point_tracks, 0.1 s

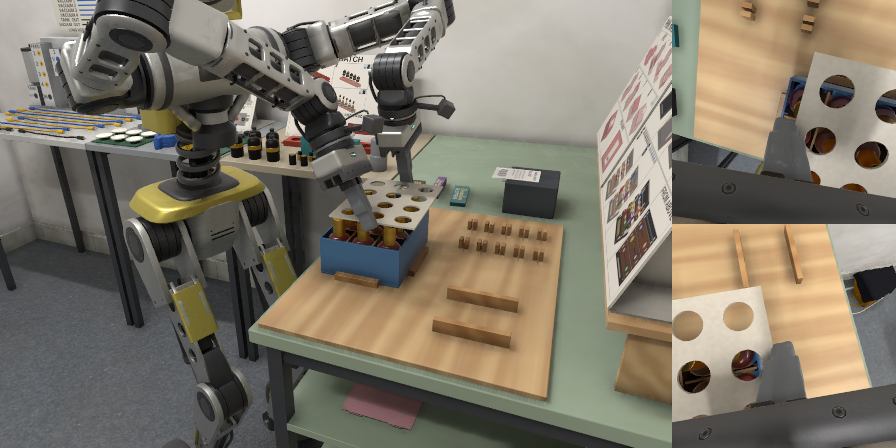R 52 -2 814, 42 91 3, -41 22 -88, 0. L 135 -86 985, 18 83 52, -39 55 -74, 0. Base. Camera 478, -3 -91 -42
0: (336.0, 152.3, 0.811)
1: (369.8, 220.2, 0.823)
2: (365.3, 222.9, 0.806)
10: (398.0, 119.2, 0.922)
11: (403.9, 180.6, 0.977)
12: (406.9, 175.5, 0.992)
base: (0.000, 0.000, 0.000)

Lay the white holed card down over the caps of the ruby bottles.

0: (326.0, 151.3, 0.840)
1: (359.0, 216.7, 0.854)
2: (354.4, 219.4, 0.836)
10: (386.8, 119.9, 0.948)
11: (392.7, 179.9, 1.003)
12: (395.9, 174.9, 1.018)
